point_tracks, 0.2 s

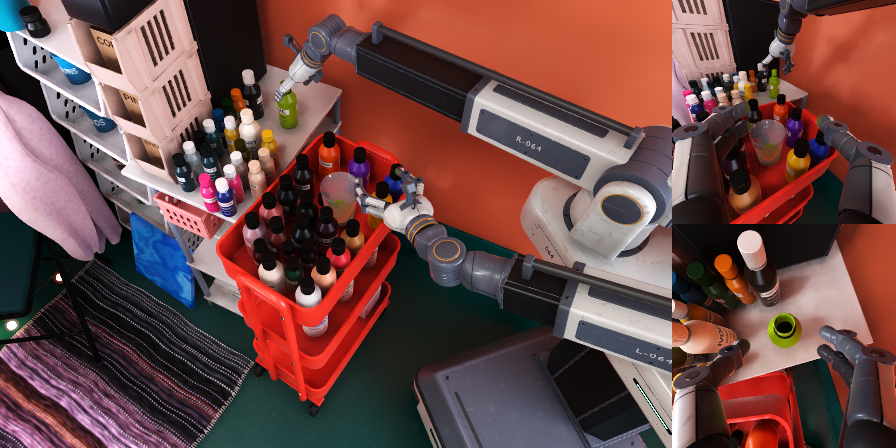R -113 -350 1268, -39 21 90, 64 -64 43, 76, tips 0 -47 146, 12 46 147, -12 46 147. L 91 -88 1001, -40 -62 67, 91 -34 23, 74, tips 0 46 146, 12 -45 147, -12 -45 147. Camera 1763, 0 -55 -83
0: (306.9, 62.7, 1.161)
1: (278.1, 96.0, 1.248)
2: (303.4, 76.3, 1.289)
3: (0.000, -0.047, 0.146)
4: (0.012, 0.046, 0.147)
5: (-0.012, 0.046, 0.147)
10: (409.9, 215.7, 0.920)
11: (400.6, 171.9, 1.012)
12: (359.0, 186.8, 0.990)
13: (0.000, 0.046, 0.146)
14: (0.012, -0.045, 0.147)
15: (-0.012, -0.045, 0.147)

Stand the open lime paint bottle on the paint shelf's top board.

0: (310.0, 49.6, 1.121)
1: (280.0, 85.1, 1.209)
2: (306.2, 65.1, 1.250)
3: (0.000, -0.048, 0.145)
4: (0.012, 0.047, 0.147)
5: (-0.012, 0.046, 0.146)
10: (409.9, 215.6, 0.920)
11: (400.6, 171.8, 1.012)
12: (359.0, 186.8, 0.990)
13: (0.000, 0.046, 0.145)
14: (0.012, -0.046, 0.147)
15: (-0.012, -0.046, 0.147)
